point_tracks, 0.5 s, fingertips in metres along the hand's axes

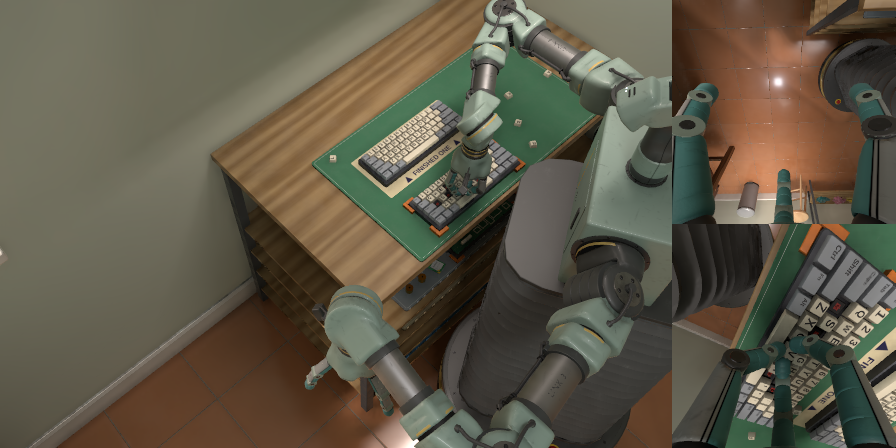R 313 -84 1628, 4 54 84, -66 -62 43, 8, tips 0 -6 146, 15 7 146, -13 6 146. L 36 264 1186, 4 54 84, 34 -80 50, 142, tips 0 82 147, 71 -41 147, -71 -41 147. Base. Camera 1386, -4 -54 -84
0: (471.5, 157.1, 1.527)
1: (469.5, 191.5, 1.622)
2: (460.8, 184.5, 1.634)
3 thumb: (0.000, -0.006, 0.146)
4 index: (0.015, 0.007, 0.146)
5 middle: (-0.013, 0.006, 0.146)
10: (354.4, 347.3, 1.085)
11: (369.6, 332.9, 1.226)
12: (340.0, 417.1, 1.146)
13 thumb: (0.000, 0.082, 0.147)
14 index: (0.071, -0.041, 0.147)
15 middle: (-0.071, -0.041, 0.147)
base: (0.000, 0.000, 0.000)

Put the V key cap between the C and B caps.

0: (471.5, 157.1, 1.527)
1: (471.5, 193.1, 1.619)
2: (458.9, 182.9, 1.637)
3 thumb: (0.000, -0.016, 0.146)
4 index: (0.021, 0.011, 0.147)
5 middle: (-0.018, 0.010, 0.146)
10: (354.4, 347.1, 1.085)
11: (369.7, 332.7, 1.226)
12: (340.1, 417.0, 1.146)
